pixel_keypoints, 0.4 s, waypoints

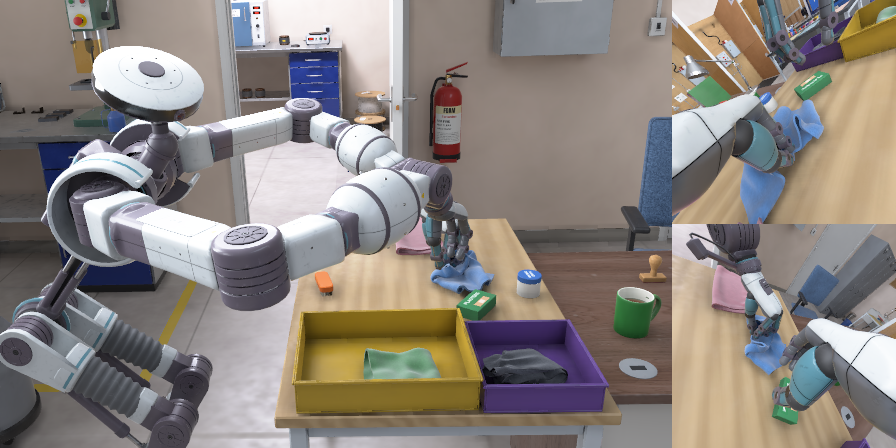R 254 73 1508, 7 91 40, 64 -35 69, 43, tips 21 27 153, 29 90 155, 6 89 155. L 287 99 1708, 17 96 24, -71 -5 71, 0, tips 22 -44 155, 34 -61 154, 7 -69 155. Base. Camera 757, -3 -93 -37

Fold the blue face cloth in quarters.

R609474500601554498617537502t500500500i500500500m500500500 L604490499606555499613557499t503466486i494517492m500511495 B500500500
